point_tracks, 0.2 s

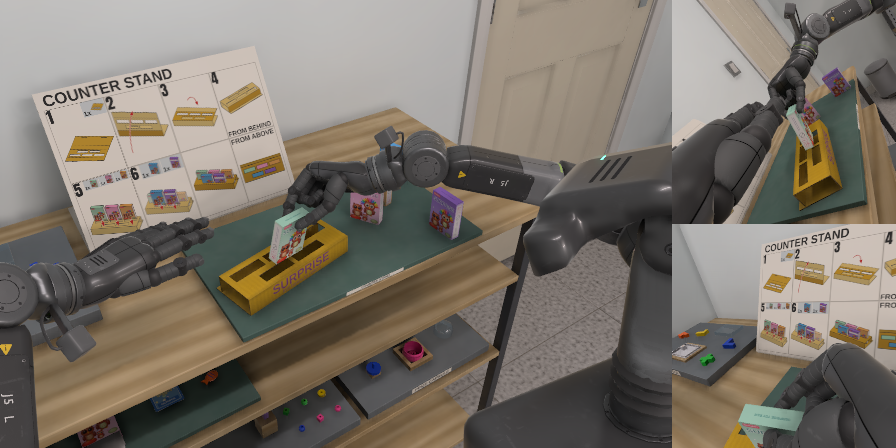R -65 -10 933, -63 78 -2, -69 -55 47, 5, tips 15 32 124, 16 60 125, 7 44 64, -10 41 57, -21 40 52. L -223 95 781, 30 47 83, -55 80 -25, 30, tips 55 -104 75, 27 -143 97, 4 -153 102, -17 -142 101, -39 -119 90. Base. Camera 697, 0 -80 -60
0: (341.9, 157.8, 0.935)
1: (299.5, 221.0, 0.927)
2: (288.9, 212.3, 0.939)
3: (0.015, 0.032, 0.124)
4: (0.016, 0.060, 0.125)
5: (0.007, 0.044, 0.064)
6: (-0.010, 0.041, 0.057)
7: (-0.021, 0.040, 0.052)
10: (110.2, 256.8, 0.681)
11: (154.3, 310.7, 0.775)
12: (177.6, 279.4, 0.788)
13: (0.055, -0.104, 0.075)
14: (0.027, -0.143, 0.097)
15: (0.004, -0.153, 0.102)
16: (-0.017, -0.142, 0.101)
17: (-0.039, -0.119, 0.090)
base: (0.000, 0.000, 0.000)

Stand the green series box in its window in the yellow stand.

0: (313.2, 165.8, 0.927)
1: (267.1, 227.3, 0.919)
2: (258.9, 219.9, 0.928)
3: (0.017, 0.043, 0.121)
4: (0.018, 0.049, 0.122)
5: (0.007, 0.045, 0.063)
6: (-0.010, 0.042, 0.056)
7: (-0.021, 0.041, 0.051)
10: (110.0, 256.9, 0.681)
11: (154.2, 310.6, 0.775)
12: (177.4, 279.4, 0.788)
16: (-0.017, -0.145, 0.097)
17: (-0.040, -0.123, 0.085)
